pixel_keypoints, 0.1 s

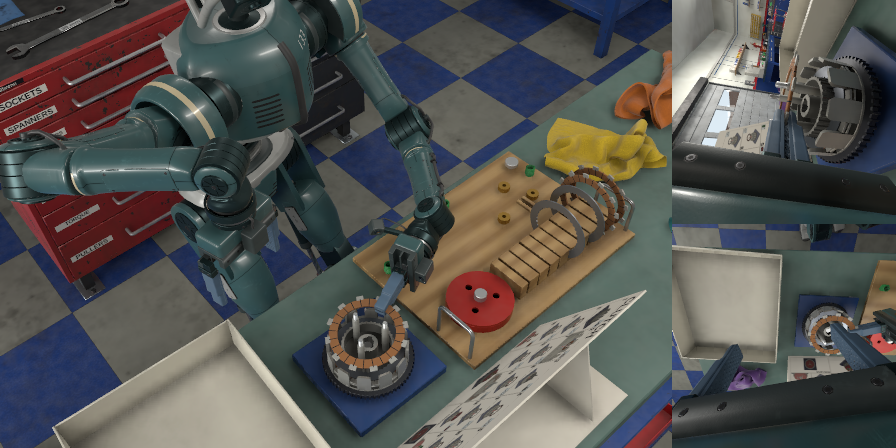R -132 67 1086, 6 66 75, 59 -63 51, 110. L 82 143 1279, -49 75 -44, 13 57 81, 2. Base. Camera 2032, -6 -66 -74

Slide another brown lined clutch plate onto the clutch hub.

R397484500 L576553512546635511545628514 B500500500
